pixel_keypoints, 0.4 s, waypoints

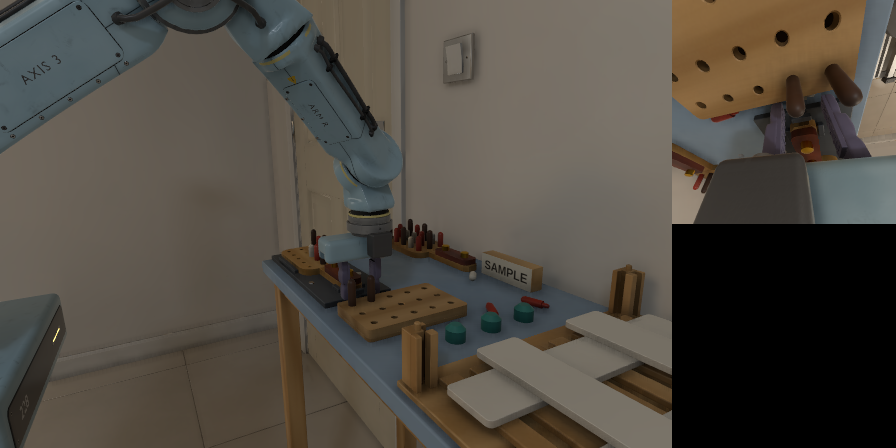R 55 97 668, 5 97 22, -93 12 -34, 37. Base. Camera 278, -4 -97 -23

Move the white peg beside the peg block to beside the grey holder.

R531492506549599505516609505 B500500500
